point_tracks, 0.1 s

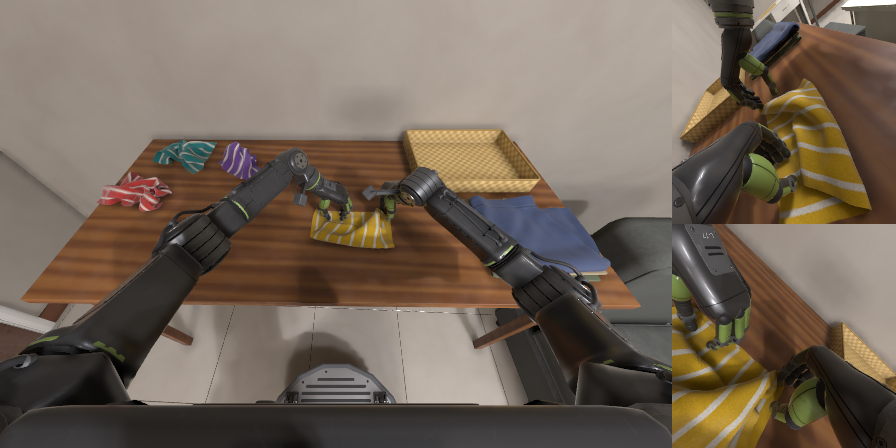R 150 -37 720, 0 62 79, -10 -78 61, 31, tips 15 24 124, 21 69 125, 4 70 125, -12 70 122, -28 72 109. L -3 -24 747, 0 62 79, -100 6 -4, 26, tips 15 -27 125, 21 -67 125, 3 -68 125, -12 -68 121, -28 -70 109. Base. Head 0 52. Camera 1351, 0 -61 -79
0: (392.9, 179.9, 0.625)
1: (387.3, 217.0, 0.704)
2: (383.4, 204.2, 0.735)
3: (0.015, 0.024, 0.124)
4: (0.021, 0.069, 0.125)
5: (0.004, 0.070, 0.125)
6: (-0.012, 0.070, 0.122)
7: (-0.028, 0.072, 0.109)
10: (333.7, 186.7, 0.653)
11: (326.6, 215.8, 0.746)
12: (341.4, 214.9, 0.748)
13: (0.015, -0.027, 0.125)
14: (0.021, -0.067, 0.125)
15: (0.003, -0.068, 0.125)
16: (-0.012, -0.068, 0.121)
17: (-0.028, -0.070, 0.109)
base: (0.000, 0.000, 0.000)
head: (0.000, 0.906)

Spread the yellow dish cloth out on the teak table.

0: (392.8, 179.9, 0.625)
1: (387.3, 217.0, 0.704)
2: (383.4, 204.2, 0.735)
6: (-0.013, 0.069, 0.122)
10: (333.9, 187.1, 0.655)
11: (326.8, 216.1, 0.748)
12: (341.6, 215.2, 0.750)
13: (0.015, -0.026, 0.124)
head: (0.002, 0.905)
